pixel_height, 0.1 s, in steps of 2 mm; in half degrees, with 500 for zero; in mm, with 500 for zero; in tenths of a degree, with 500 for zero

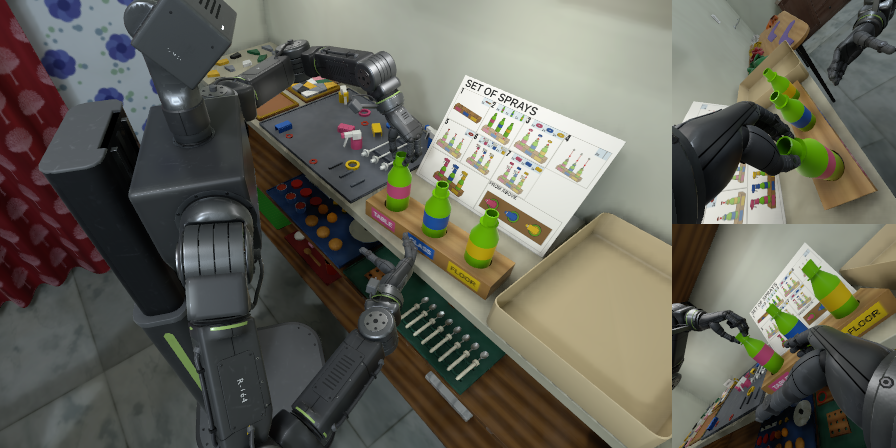R 80 632 561, -35 0 94, 94 0 35, 81, tips 13 -10 103, 18 89 104, 3 90 105, -11 90 102, -24 88 86. L 133 553 760, 0 100 1, -73 -1 68, 20, tips 13 -20 105, 20 -52 106, 5 -53 105, -9 -36 47, -18 -35 43. Base. Camera 1569, -3 71 70, 100 4 0

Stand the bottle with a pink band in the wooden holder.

R384244468t500500500i500500500 L401162500500500500485t501486497i499507498m500506498r500500500l501501501 B500500500
